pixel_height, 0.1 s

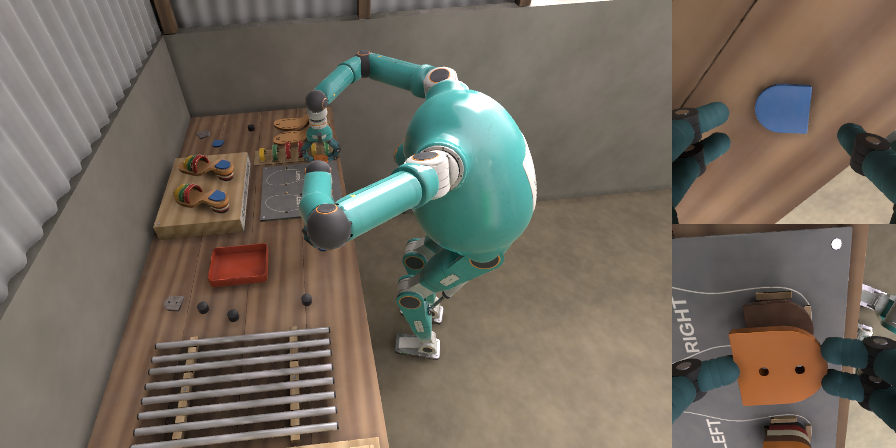R -91 880 1213, 1 100 -1, 100 -1 9, 49, tips 0 -36 132, 12 29 130, -12 31 131. L -77 903 858, 0 100 -1, 73 1 69, 73, tips 0 45 146, 12 -44 146, -12 -45 147. Base. Camera 956, -3 71 71, 100 4 0

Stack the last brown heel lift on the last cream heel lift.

R321159071500500500485t500510497i500493498m500493497 L323233053500500500499t500500500i500500500m500500499 B500500500
